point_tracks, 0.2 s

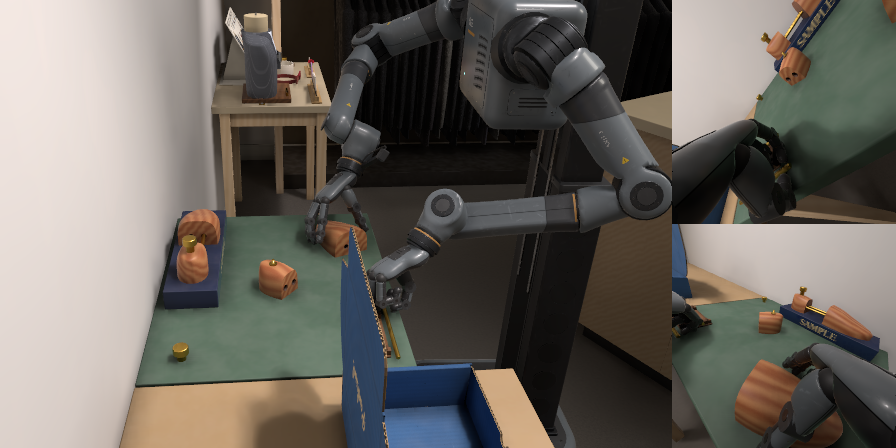R 10 18 1435, 18 98 9, -88 20 -42, 96, tips 17 -13 122, 29 106 123, 6 107 125, -18 107 121. L 94 168 1208, -3 99 16, 95 -2 32, 6, tips 17 -31 107, 25 -62 109, 6 -44 75, -13 -40 67. Base. Camera 703, 2 -89 -46
0: (329.8, 178.2, 1.424)
1: (362.1, 226.0, 1.459)
2: (316.2, 236.7, 1.410)
3: (0.017, -0.013, 0.122)
4: (0.029, 0.106, 0.123)
5: (0.006, 0.107, 0.125)
6: (-0.018, 0.107, 0.121)
10: (387.8, 249.7, 1.189)
11: (391.4, 311.9, 1.213)
12: (378.7, 312.8, 1.204)
13: (0.017, -0.031, 0.107)
14: (0.025, -0.062, 0.109)
15: (0.006, -0.044, 0.075)
16: (-0.013, -0.040, 0.067)
base: (0.000, 0.000, 0.000)

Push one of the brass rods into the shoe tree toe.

0: (329.7, 178.2, 1.424)
1: (362.0, 226.0, 1.459)
2: (316.2, 236.8, 1.410)
10: (387.9, 250.2, 1.189)
11: (390.1, 312.6, 1.212)
12: (380.3, 313.3, 1.205)
13: (0.017, -0.035, 0.108)
14: (0.025, -0.057, 0.109)
base: (0.000, 0.000, -0.001)
